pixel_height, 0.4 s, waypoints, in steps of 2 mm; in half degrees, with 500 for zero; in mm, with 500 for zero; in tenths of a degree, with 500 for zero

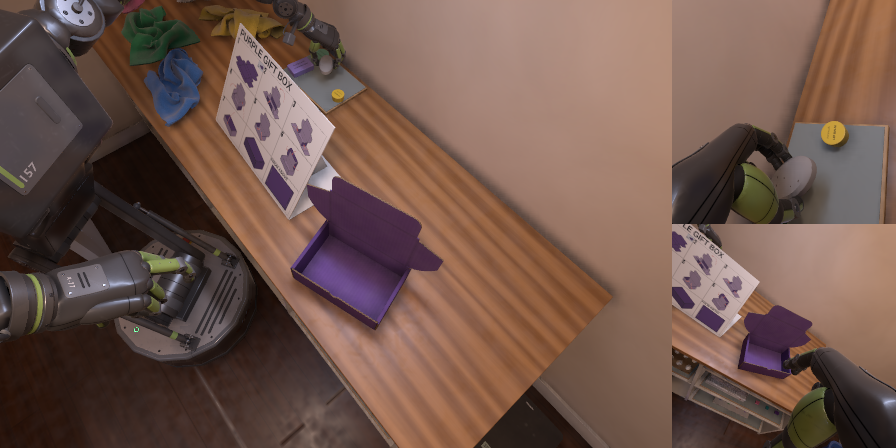R -258 505 148, 1 100 1, 82 -2 57, 96, tips 15 -12 123, 24 105 124, 6 106 125, -10 40 66, -22 39 59. L -27 825 974, 1 99 13, -100 0 8, 38, tips 15 -18 124, 24 -72 125, 6 -71 125, -10 -41 57, -22 -41 52. Base. Camera 1666, 0 89 45, 100 0 0

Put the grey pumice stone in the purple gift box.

R143295580500500500500t500500500i500500500m500500500r500500500l500500500 L331044465500501500486t501485497i499509498m500507498r499500500l500499499 B500500500
